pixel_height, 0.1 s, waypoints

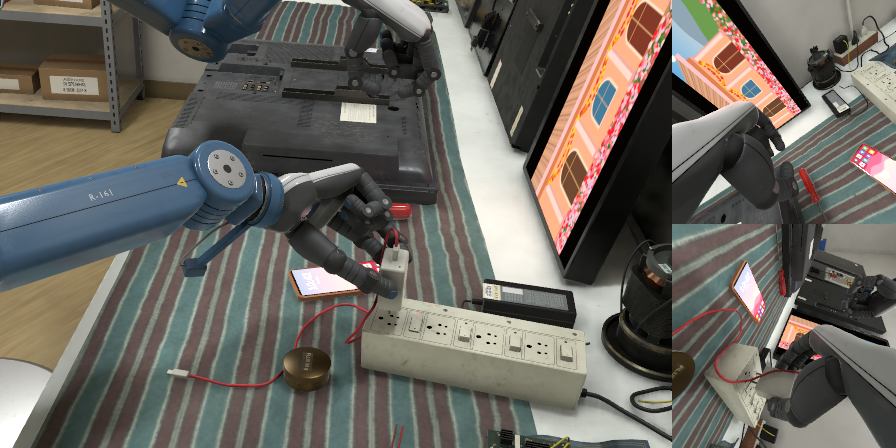R 103 560 855, 83 52 -21, 24 0 97, 47, tips 21 30 176, 33 98 178, 9 98 177, -14 61 79, -31 60 72. L 111 446 1182, 0 100 0, -100 0 4, 11, tips 25 -44 155, 25 -90 157, 9 -62 106, -14 -57 94, -30 -56 84. Camera 699, 3 50 87, 100 -6 0

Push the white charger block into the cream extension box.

R389272136500500500486t502520496i499488497m500492498r500500500l501499501 L388096253500500500499t500500500i500500500m500500501r500500500l500500502
